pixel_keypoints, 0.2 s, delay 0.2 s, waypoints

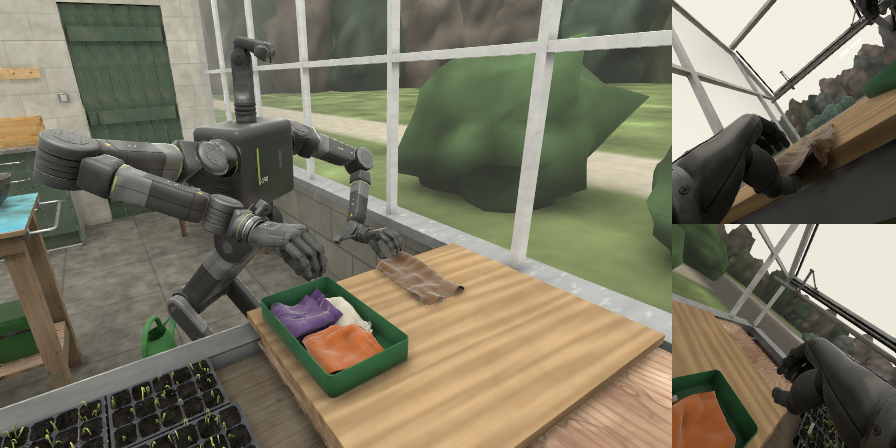R -44 94 787, 55 83 7, 72 -43 -54, 20, tips 15 30 124, 21 64 125, 4 65 125, -12 65 122, -27 67 109. L 184 105 1326, 49 73 -47, -26 64 72, 45, tips 15 -11 125, 21 -70 125, 4 -73 125, -12 -73 121, -28 -72 109. Base. Camera 1379, -4 -93 -36

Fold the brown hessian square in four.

R443494500469576502485563498t500500500i500501500m500500500r500500500l500499499 L534507502550553498555540507t500490500i500508500m500508500r500508500l501508500 B500500500
